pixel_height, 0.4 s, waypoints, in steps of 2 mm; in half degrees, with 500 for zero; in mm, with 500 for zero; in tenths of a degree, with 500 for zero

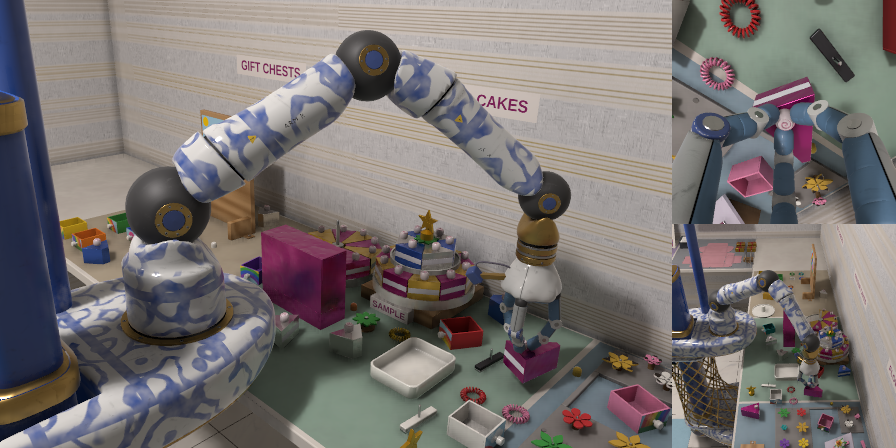R 318 522 834, 1 100 0, 59 0 81, 12, tips 0 -13 146, 13 7 146, -12 7 146. Base. Camera 1391, 1 36 93, 100 -2 0

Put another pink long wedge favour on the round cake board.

R464267478500485501488t500508496i489493494m510494494 B500500500
